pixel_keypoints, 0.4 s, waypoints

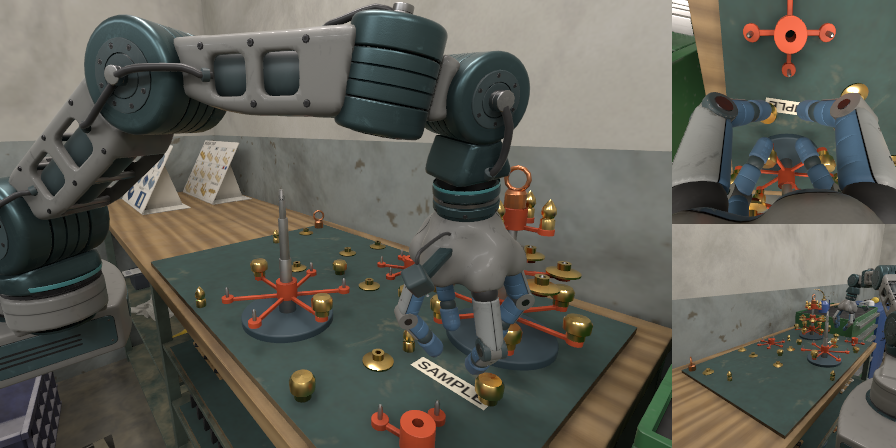R 144 129 414, 13 90 42, -9 -41 91, 46, tips 0 -32 158, 32 0 158, 0 33 158, -32 0 158. Base. Camera 339, -1 -96 -26

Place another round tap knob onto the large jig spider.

R660571547671736532640672538t500499500i500500500m500500500r500500500 B500500500
